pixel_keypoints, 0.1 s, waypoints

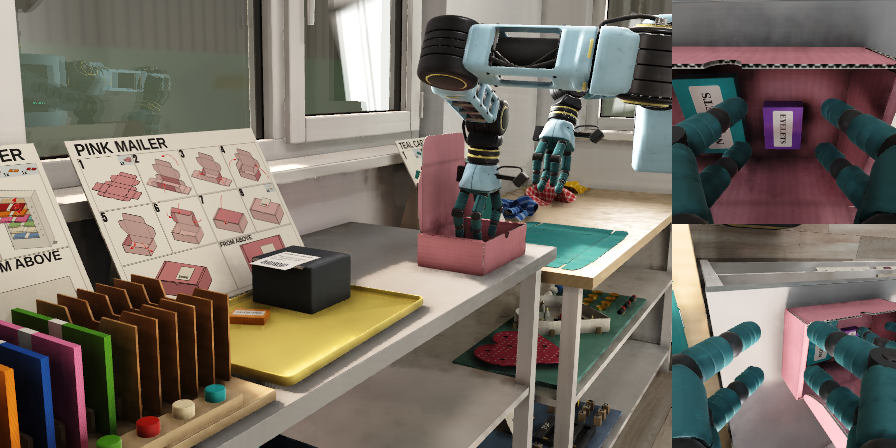R 448 -88 1504, -26 95 -15, -48 -26 -84, 31, tips 19 -23 131, 19 24 132, -19 23 131, -19 -23 131. L 273 13 1384, -5 97 23, -58 16 -80, 49, tips 18 33 131, 19 -33 131, -19 -33 131, -19 32 131. Base. Camera 344, 0 -98 -19

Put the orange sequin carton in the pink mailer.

R721358499712441498706432502t500499500i500500500r500500500 L648392483633488485647481482t500500500i500499500m500499500r500500500 B500500500
